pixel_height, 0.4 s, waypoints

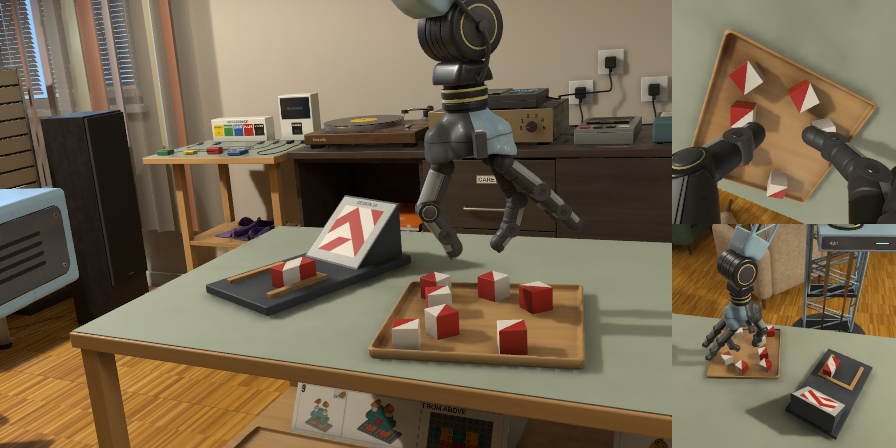R 167 278 956, 4 100 0, 100 -4 9, 38, tips 0 -32 176, 30 124 157, 0 29 178, -30 125 157. Camera 380, -2 25 97, 100 9 0

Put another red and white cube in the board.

R535254081500472500501t500500500i500500500m500500500r500501500
